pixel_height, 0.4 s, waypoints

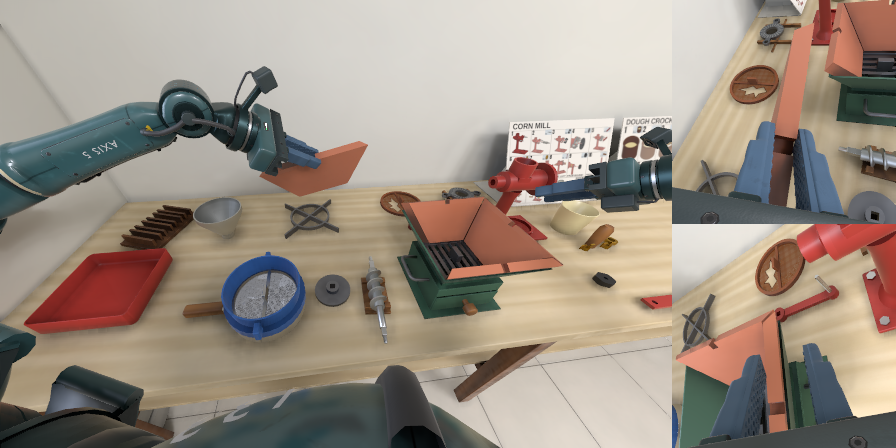R 444 255 400, -45 61 65, 87 45 18, 30. L -47 185 422, 75 51 42, 23 39 -89, 16. Base. Head 14 40. Camera 500, 0 64 76, 100 0 0

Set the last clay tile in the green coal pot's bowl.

R547193246 L346161318509553505484 B500500500
